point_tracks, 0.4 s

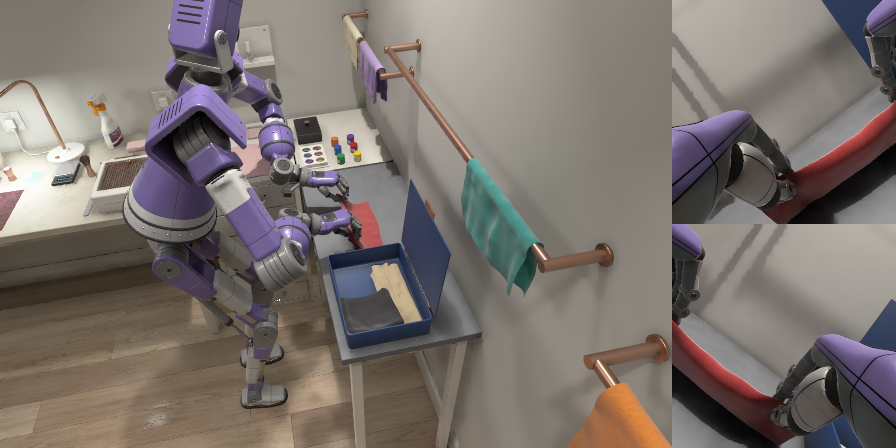R 50 28 1454, 53 52 67, 78 -60 -16, 0, tips 15 39 124, 21 53 126, 4 53 125, -12 51 121. L 22 -81 1582, 56 63 54, -83 43 36, 0, tips 15 -41 124, 21 -55 125, 3 -51 125, -12 -53 121. Base. Camera 1757, -6 -75 -65
0: (330.2, 211.0, 1.373)
1: (349.0, 234.1, 1.455)
2: (354.2, 230.1, 1.452)
3: (0.015, 0.039, 0.124)
4: (0.021, 0.053, 0.126)
5: (0.004, 0.053, 0.125)
6: (-0.012, 0.051, 0.121)
10: (320.6, 173.7, 1.517)
11: (339.0, 199.8, 1.586)
12: (344.1, 197.1, 1.579)
13: (0.015, -0.041, 0.124)
14: (0.021, -0.055, 0.125)
15: (0.003, -0.051, 0.125)
16: (-0.012, -0.053, 0.121)
base: (0.000, 0.000, 0.000)

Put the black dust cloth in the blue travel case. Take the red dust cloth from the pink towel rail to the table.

0: (322.6, 217.1, 1.382)
1: (342.6, 239.0, 1.464)
2: (347.7, 235.0, 1.460)
3: (0.016, 0.047, 0.122)
4: (0.021, 0.046, 0.124)
5: (0.004, 0.050, 0.124)
10: (313.6, 179.5, 1.527)
11: (333.2, 204.6, 1.595)
12: (338.0, 201.8, 1.587)
13: (0.016, -0.048, 0.122)
14: (0.020, -0.050, 0.124)
15: (0.004, -0.049, 0.124)
16: (-0.013, -0.052, 0.121)
